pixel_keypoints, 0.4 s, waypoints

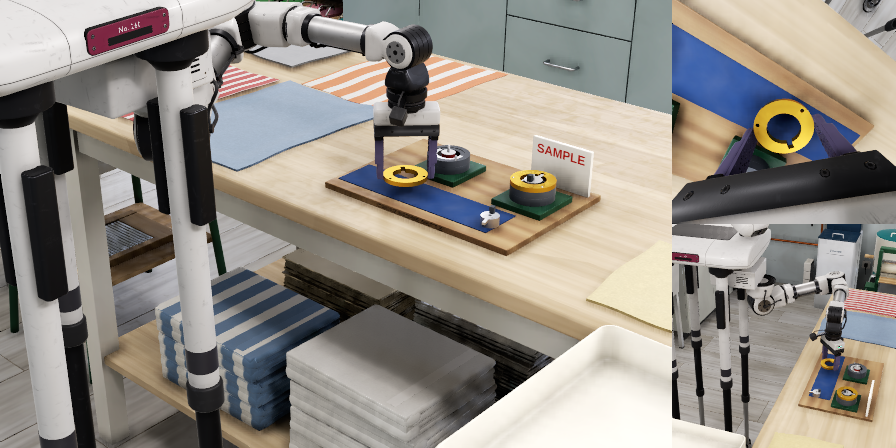R 121 -93 1959, 1 90 44, -100 1 0, 77. Base. Camera 834, -1 -90 -44

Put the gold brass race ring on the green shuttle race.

R594276511613379501572367520 B500500500
